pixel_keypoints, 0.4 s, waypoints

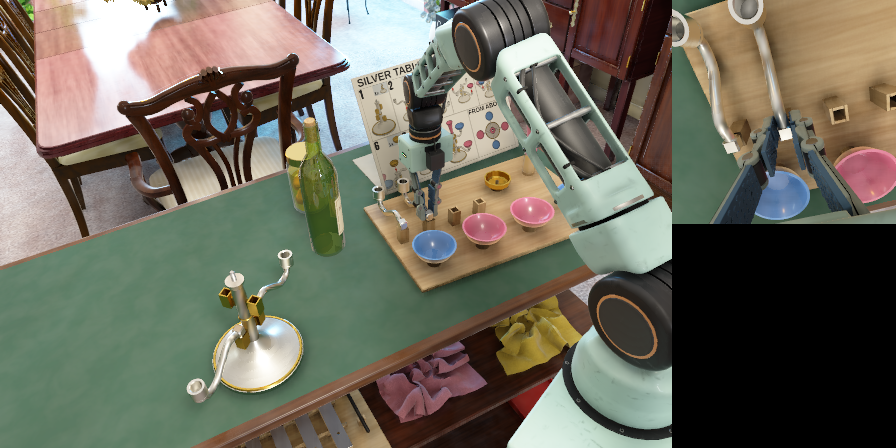R 200 -35 1165, 12 78 61, 93 -31 21, 16. Base. Camera 819, -10 -76 -65

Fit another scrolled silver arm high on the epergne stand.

R589357445584435452592431450
